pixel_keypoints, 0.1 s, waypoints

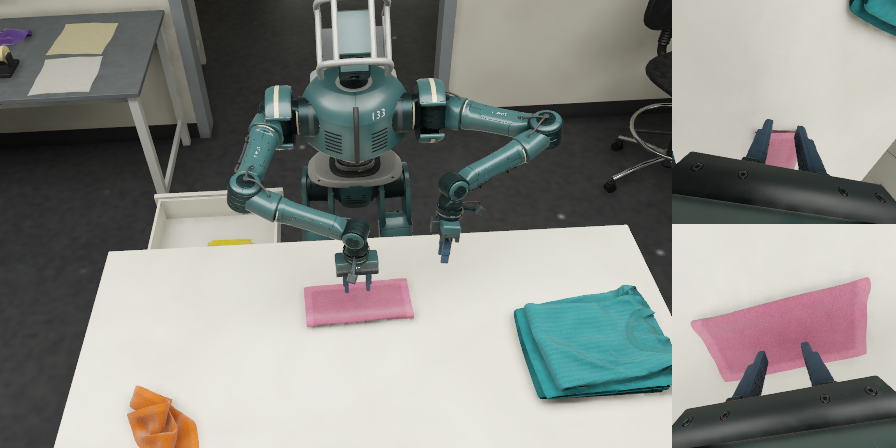R 58 170 1795, 4 70 71, -100 8 -2, 47. L 293 84 1798, -4 86 50, 2 50 -86, 31. Base. Camera 2281, -4 -70 -71

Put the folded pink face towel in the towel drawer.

R519563517532604516508607516 L611487501607552500604537500 B500500500
